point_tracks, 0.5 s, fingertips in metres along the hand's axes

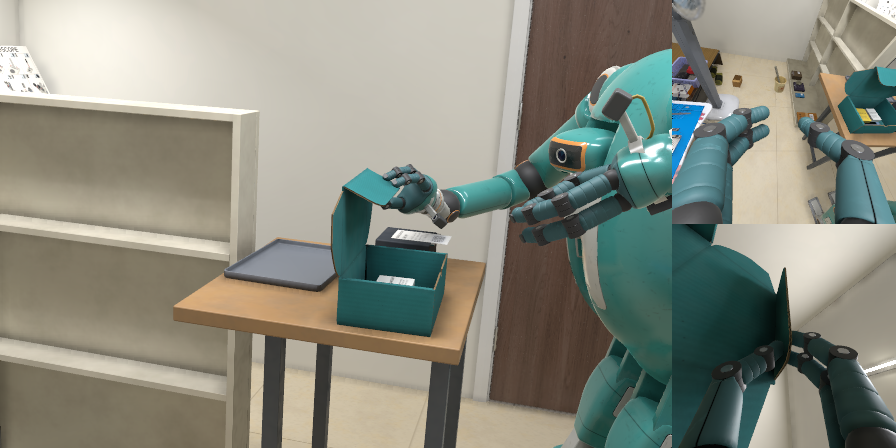R 99 -73 1380, -53 -16 -83, 69 -66 -31, 0, tips 0 -7 144, 12 10 146, -12 4 145. L 202 -10 769, -81 36 46, 35 -34 87, 32, tips 0 25 146, 12 -24 147, -12 -24 147. Base. Camera 447, 5 -97 -23
0: (417.8, 195.4, 1.480)
1: (385.3, 186.7, 1.383)
2: (393.1, 179.3, 1.377)
3 thumb: (0.000, -0.007, 0.144)
4 index: (0.012, 0.010, 0.146)
5 middle: (-0.012, 0.004, 0.145)
10: (651.5, 167.1, 0.714)
11: (536.2, 205.4, 0.792)
12: (530.2, 222.1, 0.747)
13 thumb: (0.000, 0.025, 0.146)
14 index: (0.012, -0.024, 0.147)
15 middle: (-0.012, -0.024, 0.147)
base: (0.000, 0.000, 0.000)

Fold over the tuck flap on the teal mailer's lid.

0: (420.2, 192.5, 1.478)
1: (385.9, 186.0, 1.383)
2: (392.9, 177.9, 1.377)
3 thumb: (0.000, 0.000, 0.141)
4 index: (0.012, 0.003, 0.144)
5 middle: (-0.012, -0.002, 0.143)
10: (651.1, 167.1, 0.714)
11: (535.9, 205.5, 0.792)
12: (529.9, 222.2, 0.747)
14 index: (0.012, -0.023, 0.147)
15 middle: (-0.012, -0.023, 0.147)
